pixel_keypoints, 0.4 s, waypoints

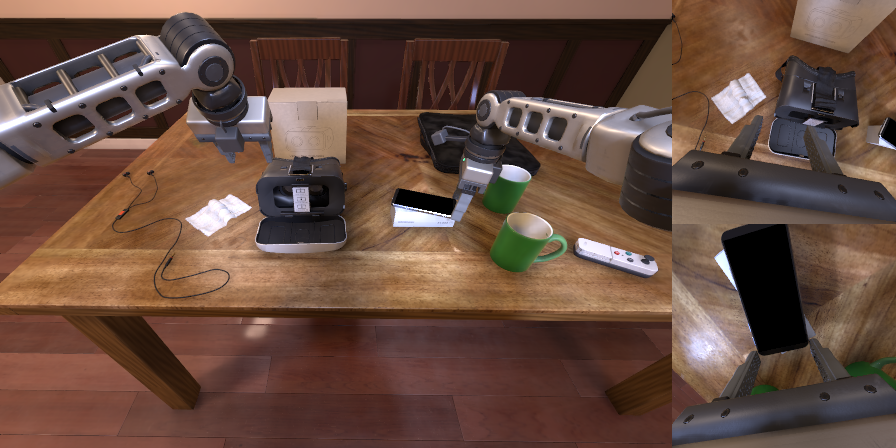R 270 -43 632, -7 73 68, 34 -62 70, 69. L -157 -126 519, -1 32 95, 100 -2 2, 58. Head -1 42. Camera 448, 0 -75 -66

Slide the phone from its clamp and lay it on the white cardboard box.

R640398503619491491621451510 L390327500 E501500
